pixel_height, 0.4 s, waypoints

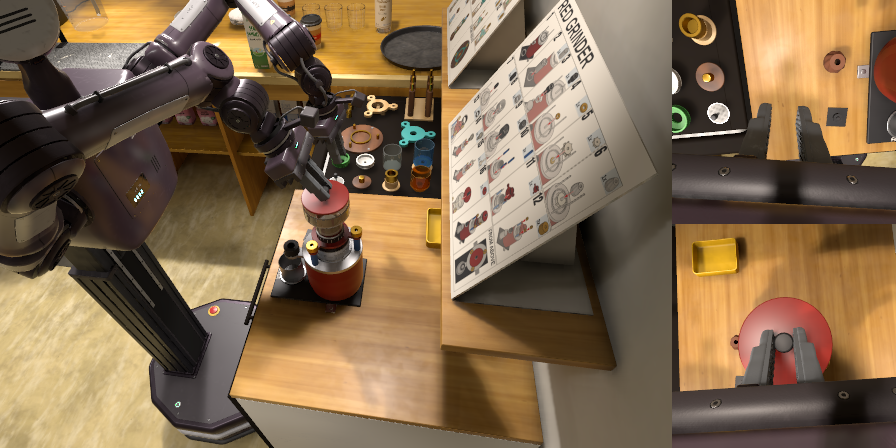R -64 545 553, 52 85 -8, -16 0 -99, 16. L -42 660 788, 20 98 -7, -33 0 -94, 22. Base. Camera 856, -6 76 65, 100 7 0

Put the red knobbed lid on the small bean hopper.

R323192303500500500484 L338154197 B500500500
